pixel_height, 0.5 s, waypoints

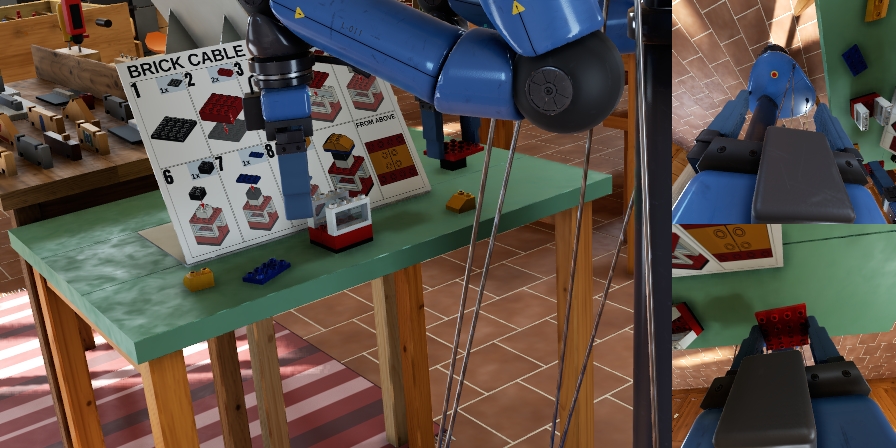R 137 368 1336, 1 100 1, 78 -1 62, 63. L -74 307 975, 0 100 0, -6 0 100, 94. Base. Camera 460, -3 34 94, 99 10 0

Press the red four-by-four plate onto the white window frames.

R364158104498503501490 L296192154500500500500 B500500500
